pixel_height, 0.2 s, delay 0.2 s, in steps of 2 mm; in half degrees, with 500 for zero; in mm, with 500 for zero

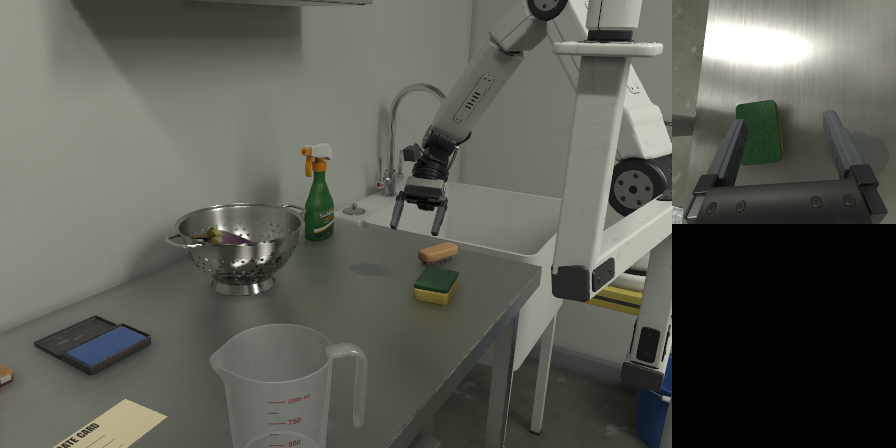R 149 347 1022, -30 72 -63, -90 0 43, 68. Camera 1374, 0 32 95, 100 -1 0

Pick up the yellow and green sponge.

R440246494498497500500
